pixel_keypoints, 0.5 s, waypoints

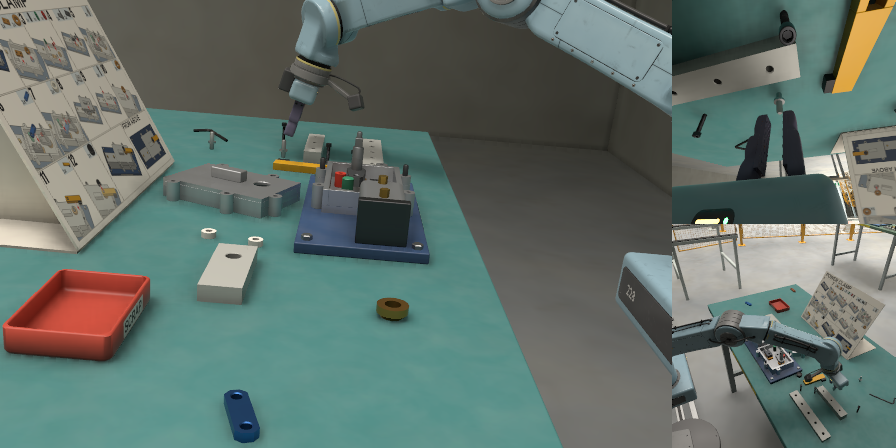R -78 -166 1320, -35 89 30, -4 31 -95, 15. Base. Camera 317, 8 -95 -31

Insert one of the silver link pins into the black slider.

R474279507451372507449379507 B500501500
